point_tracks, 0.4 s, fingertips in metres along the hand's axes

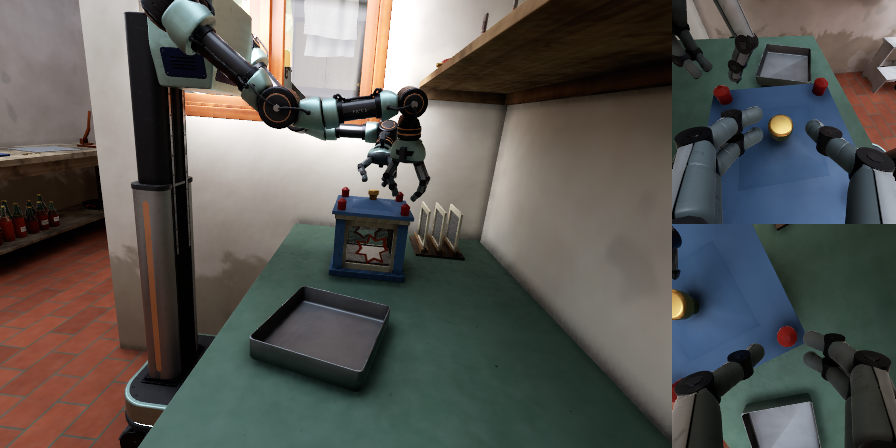R 188 -85 948, 3 89 45, 87 20 -45, 38, tips 0 -28 145, 12 27 147, -12 27 147. L 119 -137 1060, -26 75 -62, -96 -14 23, 41, tips 0 30 145, 12 -29 147, -12 -29 147. Base. Camera 437, 7 -96 -28
0: (407.0, 147.9, 0.894)
1: (394.2, 190.1, 0.961)
2: (414.6, 193.4, 0.935)
3 thumb: (0.000, -0.028, 0.145)
4 index: (0.012, 0.027, 0.147)
5 middle: (-0.012, 0.027, 0.147)
10: (380.9, 153.1, 1.134)
11: (364.1, 176.6, 1.067)
12: (384.1, 178.8, 1.053)
13 thumb: (0.000, 0.030, 0.145)
14 index: (0.012, -0.029, 0.147)
15 middle: (-0.012, -0.029, 0.147)
base: (0.000, 0.000, 0.000)

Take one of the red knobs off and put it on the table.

0: (407.0, 148.7, 0.895)
1: (394.4, 190.7, 0.962)
2: (414.6, 194.1, 0.935)
10: (381.0, 153.0, 1.135)
11: (364.2, 176.6, 1.068)
12: (384.3, 178.9, 1.054)
13 thumb: (0.000, 0.030, 0.146)
